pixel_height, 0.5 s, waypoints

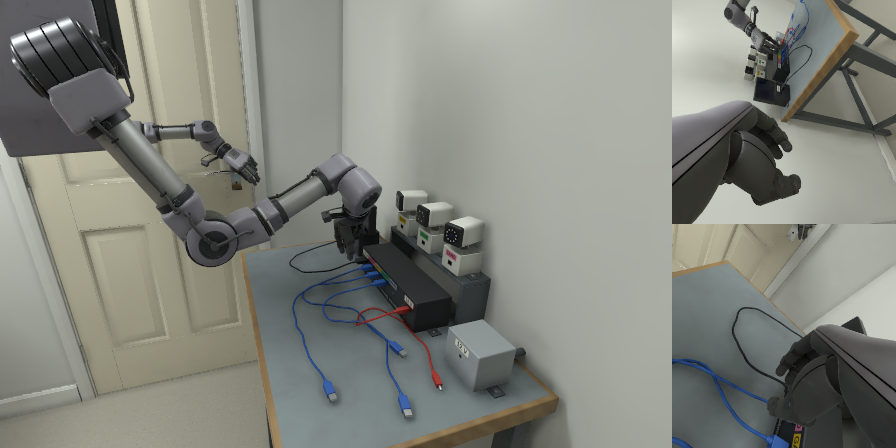R 30 412 839, 11 99 3, -29 1 96, 26, tips 16 27 124, 22 69 125, 5 67 125, -11 40 65, -27 38 59. L -325 362 1361, 51 81 29, -64 13 75, 29, tips 15 -25 124, 22 -69 125, 5 -69 125, -11 -40 66, -27 -38 59. Base. Camera 514, 0 37 93, 100 0 0

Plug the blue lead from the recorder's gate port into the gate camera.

R359266096499543485479t501516495i499490498m500491497r500501497l500500498 L251180152500500500499t500499500i500500500m500500500r500500499l500500500 B500500500
